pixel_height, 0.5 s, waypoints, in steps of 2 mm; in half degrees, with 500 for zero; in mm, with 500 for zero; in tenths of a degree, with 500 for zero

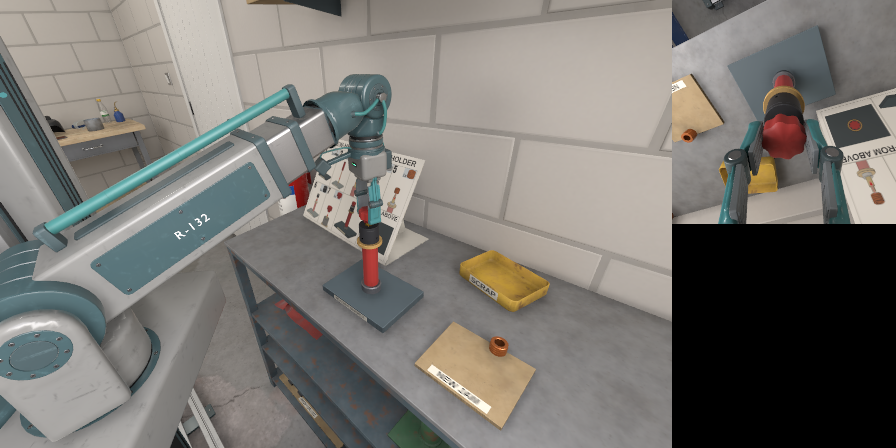R 42 304 568, 0 100 0, -38 0 92, 39. Base. Camera 1336, -4 50 87, 100 9 0

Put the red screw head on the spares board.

R371204526500509500490 B500500500
